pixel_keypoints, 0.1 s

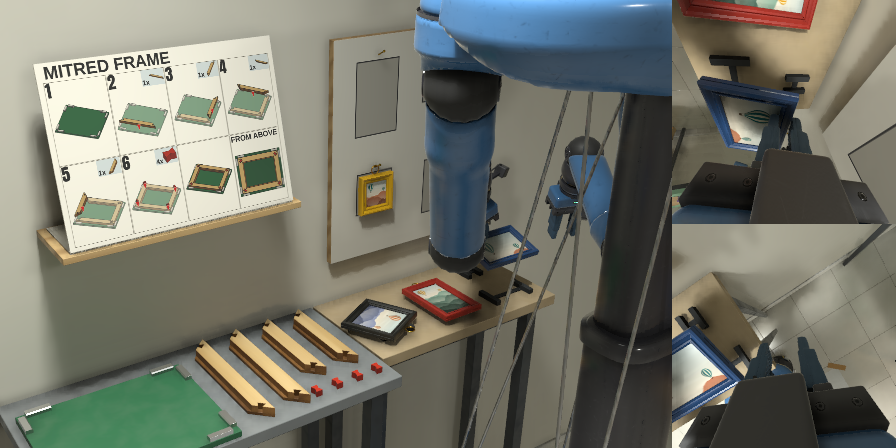R 513 13 2020, -3 72 69, 98 -13 18, 36. L 317 21 1979, 18 63 75, -53 -58 61, 15. Camera 946, 1 -92 -40

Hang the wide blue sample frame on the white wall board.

R735448500 L638438488635480490640489496
